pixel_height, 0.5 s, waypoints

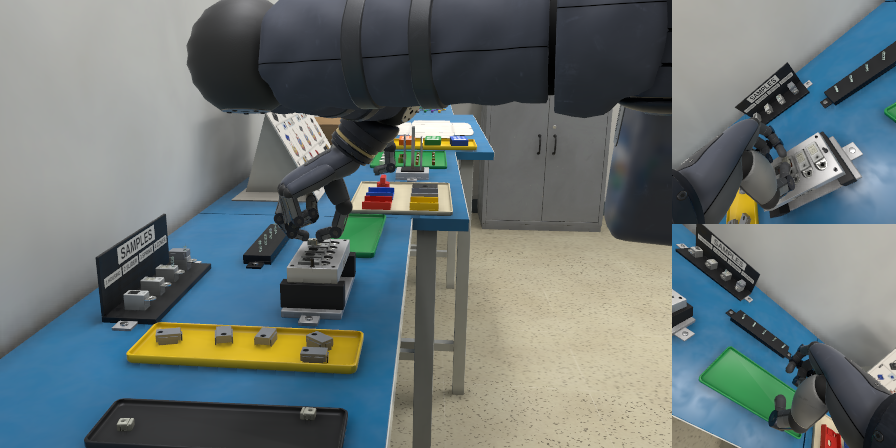R 44 221 1150, 0 100 0, -99 0 13, 22, tips 17 21 107, 17 72 108, 6 44 74, -10 41 66, -21 39 60. L -36 257 872, 0 100 0, 100 0 -10, 2, tips 17 -34 107, 19 -57 109, 7 -45 63, -10 -42 56, -22 -42 51. Base. Camera 331, 0 26 97, 100 1 0

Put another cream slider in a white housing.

R362176110500500500501t500500499i500500500m500500500r500499500l501500499 L311245071501499500498t502491496i501508495m500500501r500499499l500500500 B500500500
